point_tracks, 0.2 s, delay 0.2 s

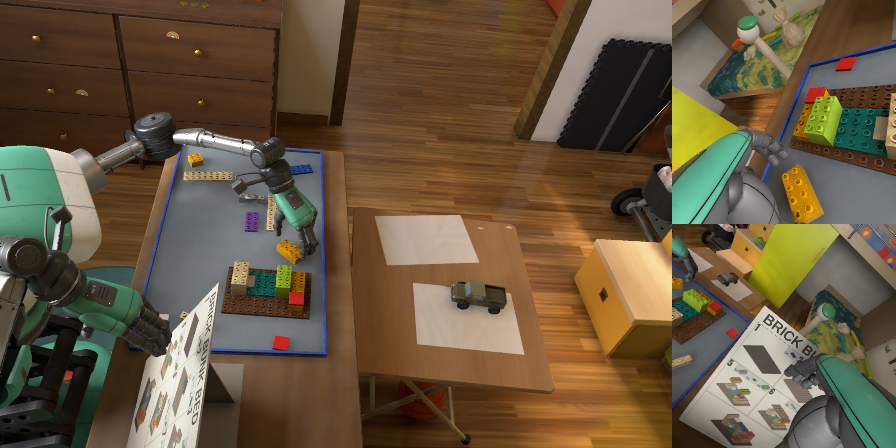R -329 171 893, -12 70 71, 99 6 10, 96, tips 15 -12 123, 21 106 124, 4 106 125, -13 107 122, -28 104 102. L -104 42 1341, -12 70 71, -74 -53 40, 74, tips 15 -2 124, 24 -92 125, 6 -91 125, -10 -40 66, -22 -39 60. Base. Camera 1821, 11 -70 -71
0: (112.7, 284.9, 0.808)
1: (86.5, 330.9, 0.887)
2: (162.9, 333.9, 0.898)
3: (0.015, -0.012, 0.123)
4: (0.021, 0.106, 0.124)
5: (0.004, 0.106, 0.125)
6: (-0.013, 0.107, 0.122)
7: (-0.028, 0.104, 0.102)
10: (293.9, 204.3, 1.256)
11: (276.5, 230.2, 1.360)
12: (305.1, 252.1, 1.322)
13: (0.015, -0.002, 0.124)
14: (0.024, -0.092, 0.125)
15: (0.006, -0.091, 0.125)
16: (-0.010, -0.040, 0.066)
17: (-0.022, -0.039, 0.060)
base: (0.000, 0.000, 0.000)

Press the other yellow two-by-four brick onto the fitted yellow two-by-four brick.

0: (112.7, 284.9, 0.808)
1: (86.5, 330.9, 0.887)
2: (162.9, 333.9, 0.899)
10: (294.3, 208.7, 1.266)
11: (276.7, 234.0, 1.370)
12: (304.9, 256.2, 1.332)
15: (0.006, -0.092, 0.125)
17: (-0.021, -0.040, 0.059)
